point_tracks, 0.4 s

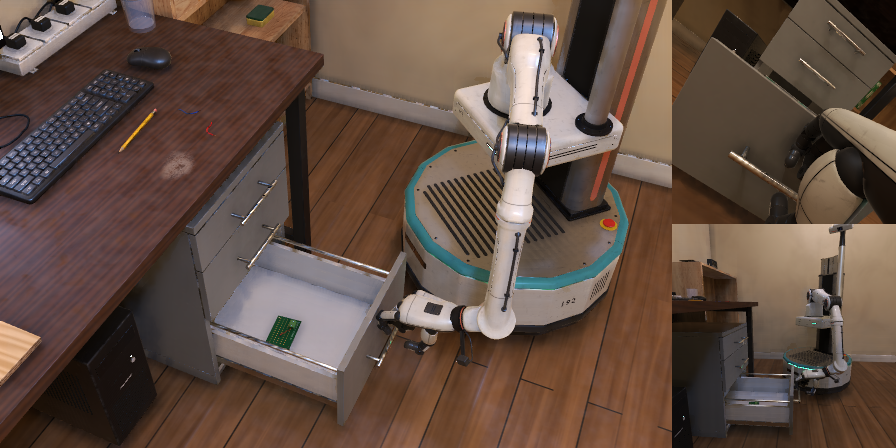R 153 294 1923, -38 53 76, -83 -56 -2, 23, tips 24 35 154, 24 97 156, 9 62 105, -14 57 94, -31 55 84. Camera 1722, -1 -72 -69
0: (416.5, 317.8, 1.832)
1: (401.9, 342.8, 1.924)
2: (387.9, 333.4, 1.923)
3: (0.024, 0.035, 0.154)
4: (0.024, 0.097, 0.156)
5: (0.009, 0.062, 0.105)
6: (-0.014, 0.057, 0.094)
7: (-0.031, 0.055, 0.084)

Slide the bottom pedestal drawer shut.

0: (380.8, 305.6, 1.861)
1: (368.5, 331.1, 1.952)
2: (354.2, 321.5, 1.952)
3: (0.024, 0.035, 0.155)
4: (0.024, 0.101, 0.156)
6: (-0.014, 0.057, 0.093)
7: (-0.030, 0.055, 0.083)
